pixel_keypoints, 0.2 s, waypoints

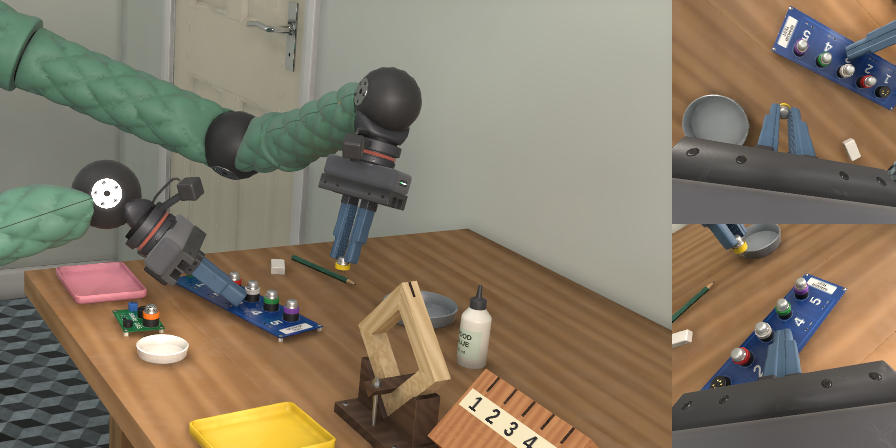R -131 91 1406, 77 62 17, -2 28 -96, 0. L 13 37 1430, -27 96 1, -81 -23 54, 12. Camera 523, 7 -95 -29

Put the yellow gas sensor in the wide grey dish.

R328530502400612504398622501 L571419493541548490553554494
